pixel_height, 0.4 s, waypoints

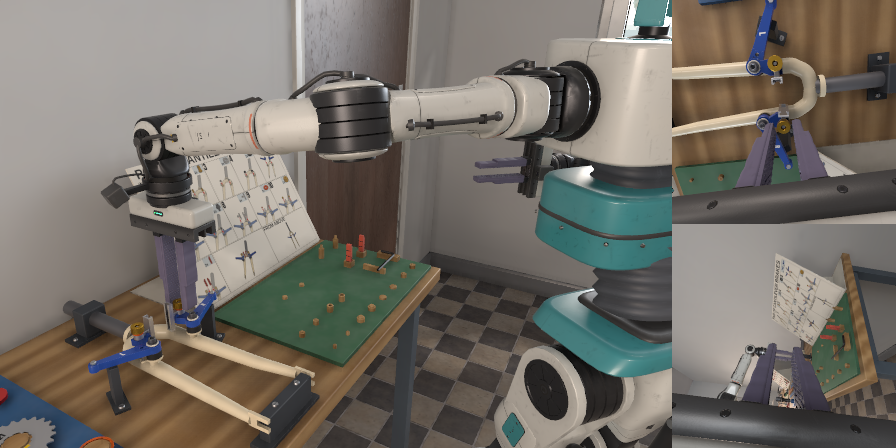R 338 315 1124, -97 0 -23, 0 100 0, 22. L -243 411 706, 0 100 0, -88 0 47, 24. Base. Camera 513, 0 37 93, 100 -1 0

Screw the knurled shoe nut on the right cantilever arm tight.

R480171198500500500500 L178297102500444500500
